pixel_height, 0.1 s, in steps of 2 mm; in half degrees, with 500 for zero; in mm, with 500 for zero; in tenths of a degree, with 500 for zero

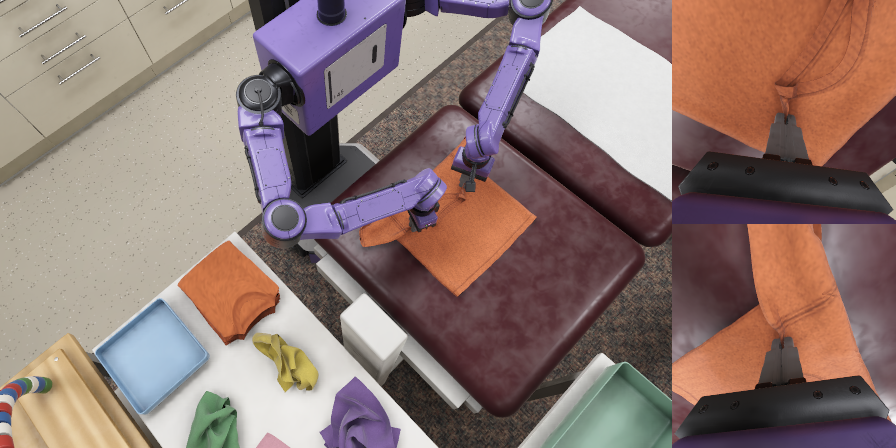R 168 1237 528, 0 100 0, -36 0 93, 4. L 312 1237 656, 0 100 0, -91 0 42, 3. Base. Camera 2024, -3 92 40, 100 4 0

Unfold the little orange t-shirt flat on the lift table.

R414224393500500500501 L464181393500500500502
